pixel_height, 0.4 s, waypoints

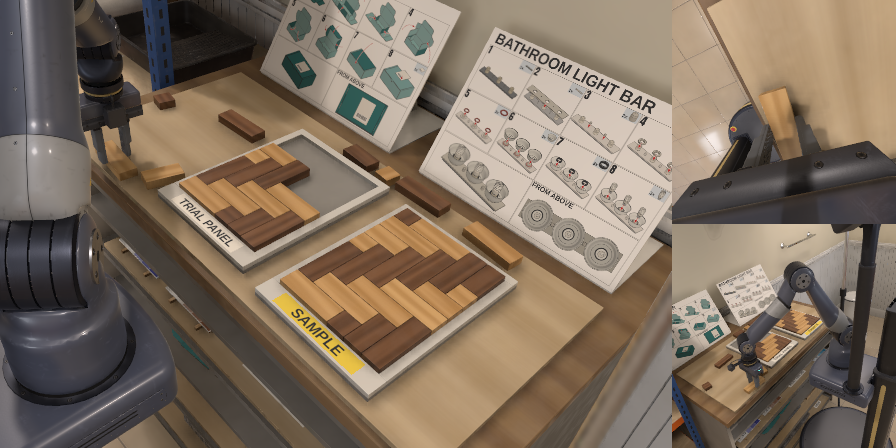R -349 704 989, 1 100 0, 78 0 62, 34. Base. Camera 741, 5 65 76, 100 -8 0

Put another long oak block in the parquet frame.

R112144053500500500466 B500500500
